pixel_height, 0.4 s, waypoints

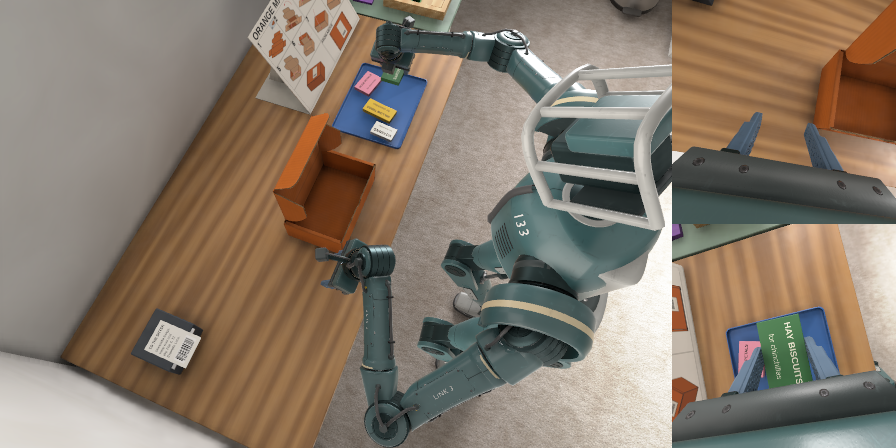R 114 1064 963, 17 91 39, 92 0 -39, 56. L -69 1034 335, -46 86 19, 38 0 92, 60. Base. Camera 1171, -5 91 40, 100 6 0

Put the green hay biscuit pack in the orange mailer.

R386070131500445500497 L331269136 B500500500
